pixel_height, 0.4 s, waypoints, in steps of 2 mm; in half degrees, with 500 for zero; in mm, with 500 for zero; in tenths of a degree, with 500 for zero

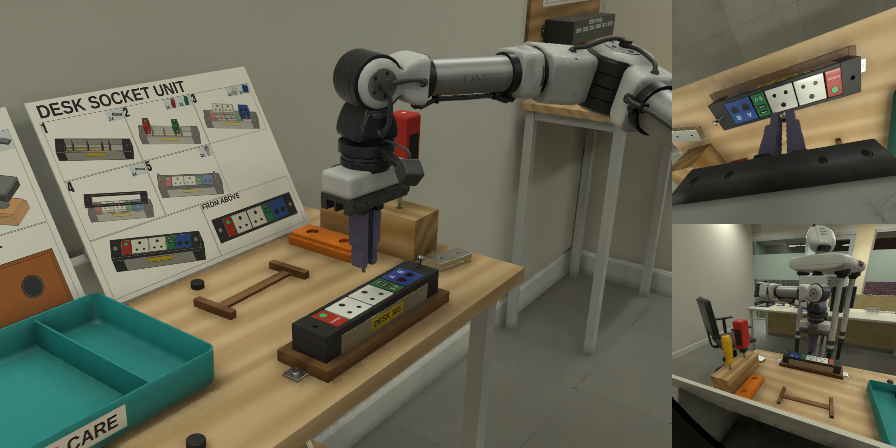R 39 380 897, 0 100 1, -68 1 -73, 8. Base. Camera 1281, 0 35 94, 100 -1 0

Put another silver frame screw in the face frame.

R318289448500492501498 B500500500
